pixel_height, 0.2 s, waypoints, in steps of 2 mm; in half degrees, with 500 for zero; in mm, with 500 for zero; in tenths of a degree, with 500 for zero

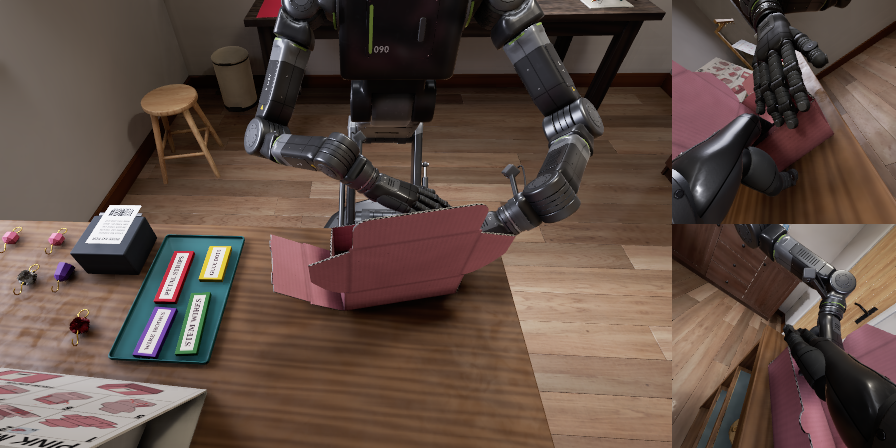R 130 620 569, 23 97 -7, 94 -24 -23, 24, tips 55 103 75, 26 141 99, 5 144 111, -17 131 110, -39 120 89. L 214 645 486, -21 98 -2, 97 21 9, 29, tips 15 -25 125, 21 -70 126, 4 -69 126, -12 -69 121, -28 -71 109. Base. Camera 1454, -3 74 67, 100 4 0

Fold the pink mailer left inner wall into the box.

R401216424503501503505i500501498m499509491r500486509l499503496 L450257404500500500499t500499499i500501500m500501499r500501500l500500500 B500500500
